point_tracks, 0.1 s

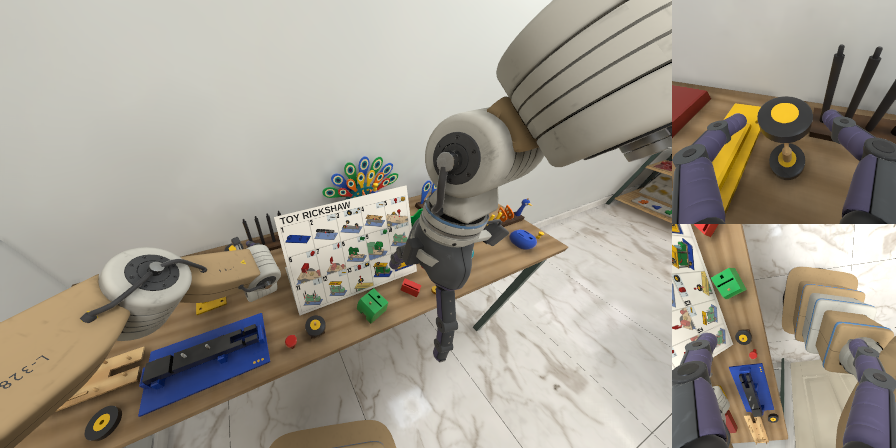R 119 116 341, -1 75 66, 21 65 -73, 126, tips 0 -74 146, 0 74 147. L -318 85 705, -59 -23 77, 78 -41 47, 75, tips 0 46 146, 0 -45 147. Base. Head -7 41. Camera 1401, 0 -75 -66
0: (437.9, 245.2, 0.262)
1: (394.1, 262.2, 0.395)
2: (439.9, 350.4, 0.287)
3: (0.000, -0.074, 0.146)
4: (0.000, 0.074, 0.147)
10: (244.3, 264.0, 0.612)
11: (248.3, 243.1, 0.727)
12: (218.3, 257.2, 0.682)
13: (0.000, 0.046, 0.146)
14: (0.000, -0.045, 0.147)
base: (0.000, 0.000, 0.000)
head: (-0.124, 0.714)

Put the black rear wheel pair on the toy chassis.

0: (438.0, 245.2, 0.262)
1: (394.2, 262.2, 0.395)
2: (440.0, 350.4, 0.287)
10: (243.7, 263.1, 0.617)
11: (248.1, 242.4, 0.733)
12: (218.1, 256.3, 0.688)
14: (0.000, -0.046, 0.147)
